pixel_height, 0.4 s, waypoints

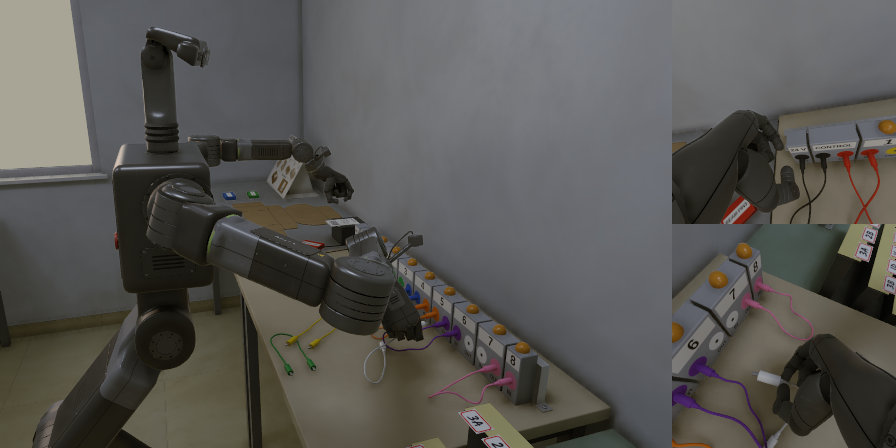R 166 566 1014, 25 86 45, 38 35 -86, 0, tips 17 36 106, 19 53 108, 6 45 63, -10 43 57, -22 41 51. L 20 459 1682, 20 95 -25, -78 0 -63, 12, tips 17 -28 107, 18 -66 107, 6 -44 74, -10 -40 66, -21 -39 60. Base. Camera 652, 0 30 95, 100 -1 0

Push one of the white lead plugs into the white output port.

R434351036503510501500t502509496i502492495m500500500r500501499l501499501 L340203193500500500501t500500500i500500500m499500500r500500499l500500500 B500500500
